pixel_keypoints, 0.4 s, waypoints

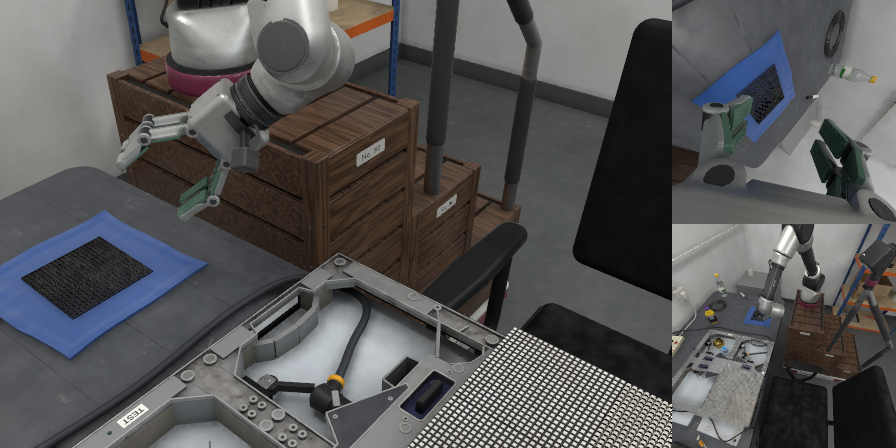R -217 -55 832, -79 54 30, -61 -61 -51, 86. Camera 1331, -1 -82 -57

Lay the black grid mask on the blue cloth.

R395348500361482508282378492
